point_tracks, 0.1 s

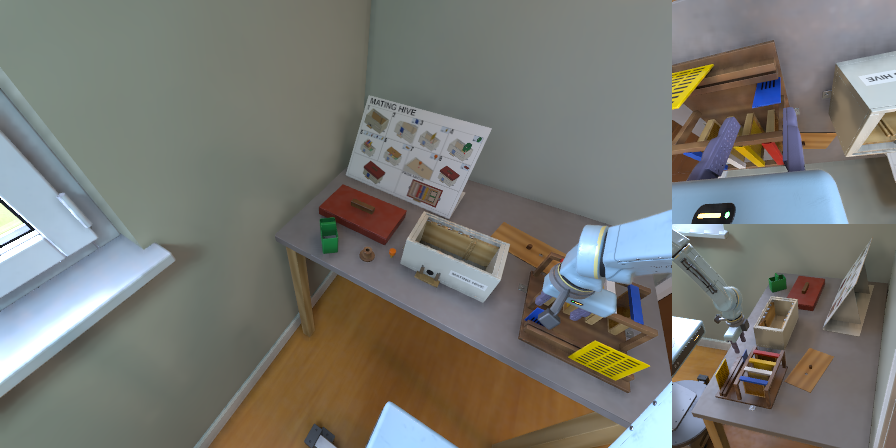R 441 164 592, 7 61 79, -85 -38 36, 53. Base. Camera 640, 0 -70 -72
0: (578.1, 273.8, 0.498)
1: (562.8, 308.6, 0.579)
2: (524.1, 292.2, 0.606)
base: (0.000, 0.000, 0.000)

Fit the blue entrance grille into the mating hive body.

0: (576.8, 274.6, 0.502)
1: (561.8, 309.0, 0.583)
2: (523.5, 292.7, 0.610)
